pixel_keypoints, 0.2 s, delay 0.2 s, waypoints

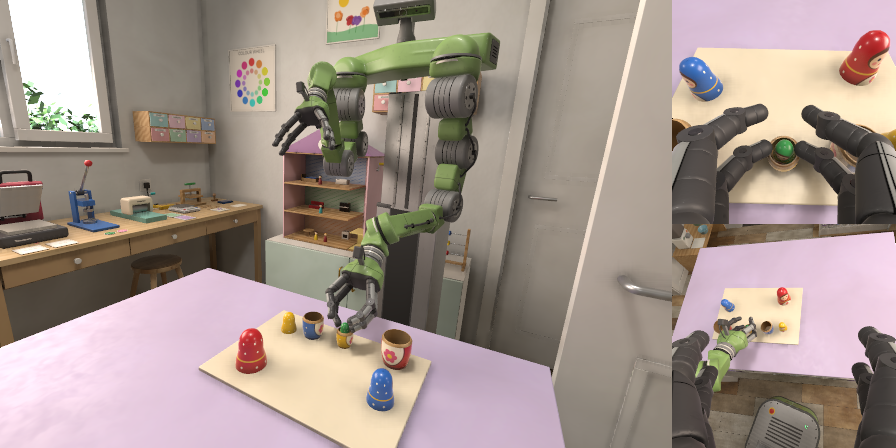R -85 -210 836, -17 88 -44, -92 1 38, 126, tips 18 -74 147, 18 74 147, -18 74 147, -18 -74 147. L 17 202 673, -40 74 -54, -88 -14 46, 29, tips 18 23 147, 18 -22 146, -18 -18 146, -18 18 145. Base. Camera 426, 4 -97 -24

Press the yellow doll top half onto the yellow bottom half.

R476330499492374500443384500 L527571500494634503520645496t500504500i500495500m500491500r500510502 B500501500
